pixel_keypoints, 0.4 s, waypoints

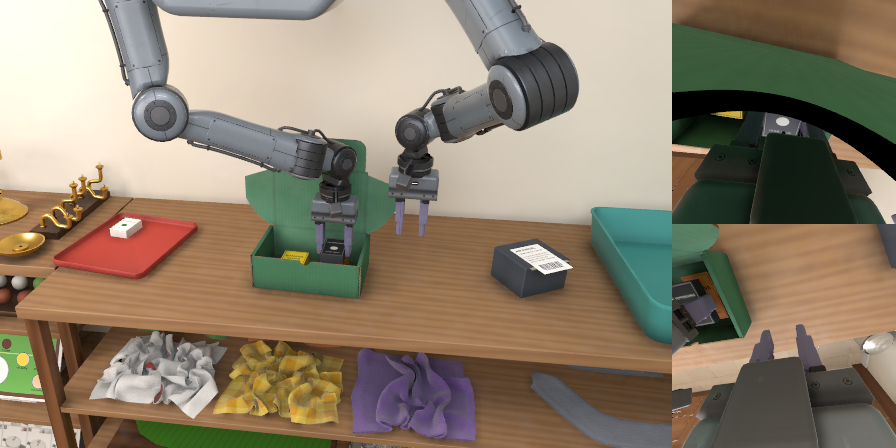R 153 8 1201, -1 90 43, 99 8 -14, 35. L -3 53 1306, -1 90 43, 99 9 -15, 51. Base. Camera 1544, 1 -90 -43

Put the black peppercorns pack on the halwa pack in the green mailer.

R577422500 L498478510515554509479548510 B500500500
